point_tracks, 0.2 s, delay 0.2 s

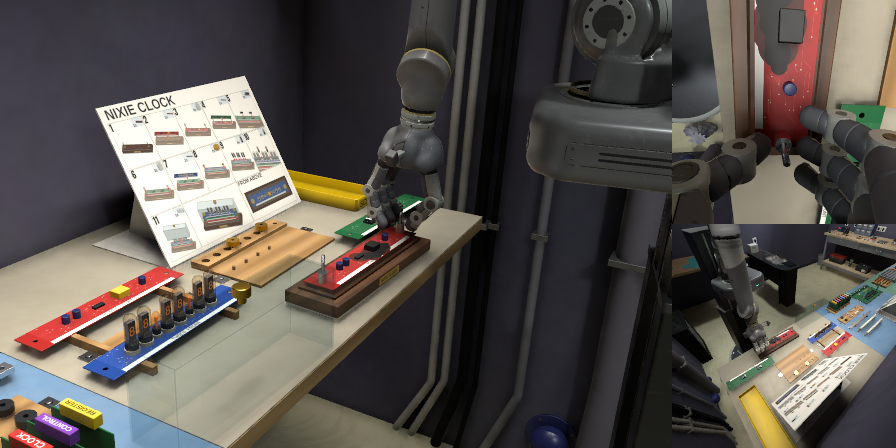R 121 -14 1332, -12 90 41, -84 -31 44, 22, tips 0 -24 176, 30 22 178, 0 22 178, -30 22 178. Base. Camera 541, 3 -93 -36
0: (410.6, 154.1, 1.283)
1: (410.5, 218.8, 1.322)
2: (390.3, 211.8, 1.341)
3: (0.000, -0.024, 0.176)
4: (0.030, 0.022, 0.178)
5: (0.000, 0.022, 0.178)
6: (-0.030, 0.022, 0.178)
base: (0.000, 0.000, 0.000)

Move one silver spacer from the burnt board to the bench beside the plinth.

0: (410.5, 156.3, 1.284)
1: (409.0, 220.4, 1.325)
2: (391.3, 214.2, 1.342)
3: (0.000, -0.020, 0.176)
4: (0.030, 0.017, 0.178)
5: (0.000, 0.018, 0.178)
6: (-0.030, 0.018, 0.178)
